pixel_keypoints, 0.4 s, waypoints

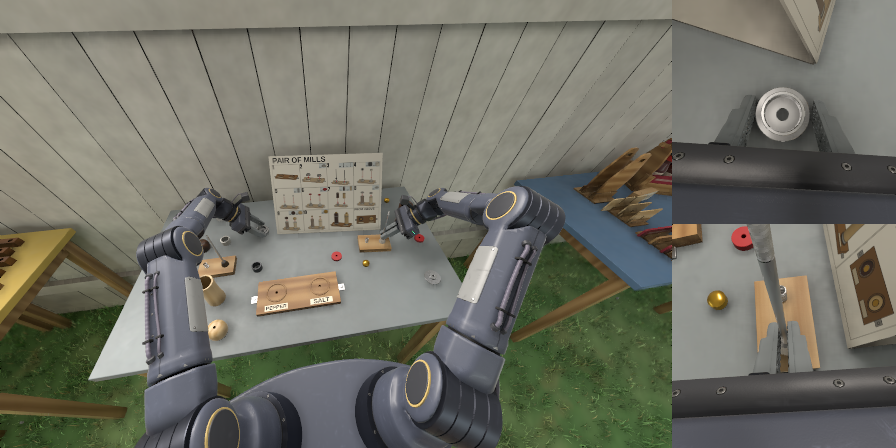R 178 39 830, -71 49 50, -3 -73 68, 7. L -300 20 903, 56 43 71, 29 70 -65, 55. Base. Camera 696, 0 -68 -73

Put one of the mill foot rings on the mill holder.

R575490500547516505546512495 L399485495426513502425497490 B500500500
